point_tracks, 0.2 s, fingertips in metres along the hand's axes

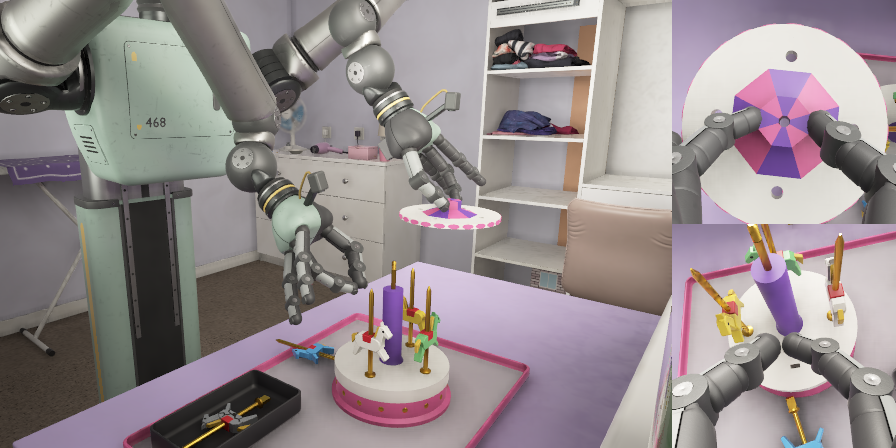R 21 78 659, 64 70 -32, -66 28 -69, 0, tips 0 -11 144, 23 93 137, 0 7 146, -23 93 137. L 169 -40 742, 50 86 -11, -58 23 -78, 26, tips 0 23 144, 23 -89 140, 0 -21 146, -23 -77 145. Camera 373, 0 -97 -23
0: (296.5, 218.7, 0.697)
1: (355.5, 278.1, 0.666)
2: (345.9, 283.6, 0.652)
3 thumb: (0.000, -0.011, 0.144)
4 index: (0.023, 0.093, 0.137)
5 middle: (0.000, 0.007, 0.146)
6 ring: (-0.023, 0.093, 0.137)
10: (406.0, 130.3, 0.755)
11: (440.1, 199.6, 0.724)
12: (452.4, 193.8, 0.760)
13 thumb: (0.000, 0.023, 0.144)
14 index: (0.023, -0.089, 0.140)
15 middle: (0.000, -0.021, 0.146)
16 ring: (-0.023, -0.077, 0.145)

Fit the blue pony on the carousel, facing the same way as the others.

0: (285.3, 220.1, 0.704)
1: (348.5, 275.8, 0.679)
2: (326.4, 291.9, 0.663)
3 thumb: (0.000, -0.019, 0.145)
4 index: (0.023, 0.102, 0.130)
5 middle: (0.000, 0.018, 0.147)
6 ring: (-0.023, 0.102, 0.130)
10: (406.0, 130.2, 0.755)
11: (442.2, 198.6, 0.729)
12: (450.5, 194.6, 0.753)
13 thumb: (0.000, 0.013, 0.141)
14 index: (0.023, -0.088, 0.140)
15 middle: (0.000, -0.004, 0.140)
16 ring: (-0.023, -0.077, 0.146)
